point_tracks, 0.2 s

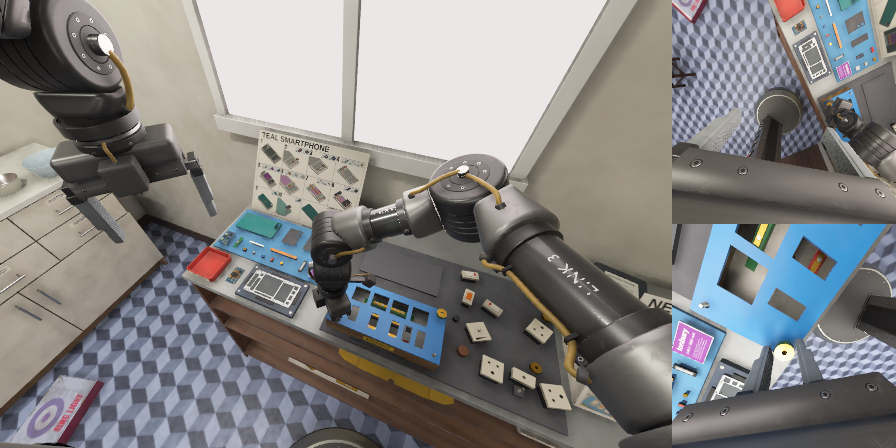R -7 225 693, 0 69 73, 36 68 -64, 31. L -239 -7 376, 0 69 72, 90 -31 29, 110. Base. Camera 1534, 0 -69 -72
0: (331.7, 286.3, 0.606)
1: (328.8, 301.7, 0.710)
2: (335.8, 319.3, 0.677)
10: (113.2, 139.4, 0.290)
11: (212.6, 204.5, 0.395)
12: (111.1, 232.6, 0.357)
base: (0.000, 0.000, 0.000)

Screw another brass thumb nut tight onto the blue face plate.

0: (331.7, 286.3, 0.606)
1: (324.2, 304.8, 0.703)
2: (340.2, 315.9, 0.683)
10: (112.8, 139.3, 0.289)
11: (212.5, 204.4, 0.395)
12: (110.8, 232.6, 0.357)
